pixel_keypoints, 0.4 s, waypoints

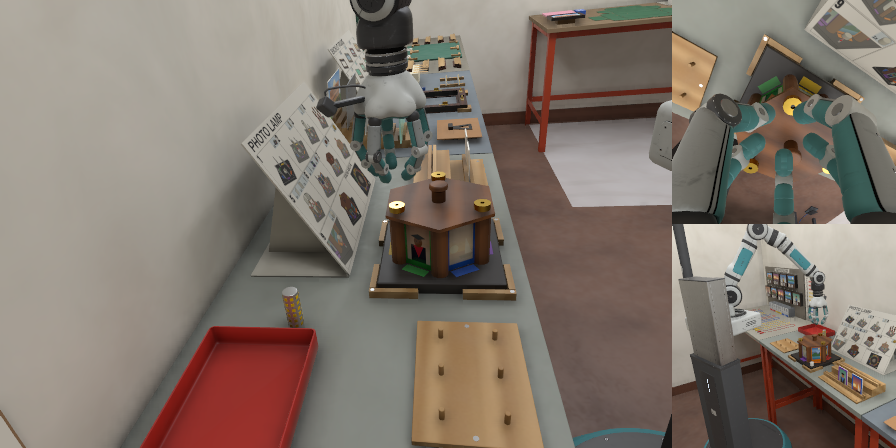R 92 -90 752, 12 87 48, 55 -46 69, 38, tips 0 -27 147, 26 -8 146, 16 22 146, -16 22 146, -26 -8 146. Base. Camera 502, -12 -87 -48

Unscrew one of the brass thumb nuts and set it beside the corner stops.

R552305517539422536575410495t500500500i500500500m500500500r500500500l500500500 B500500500
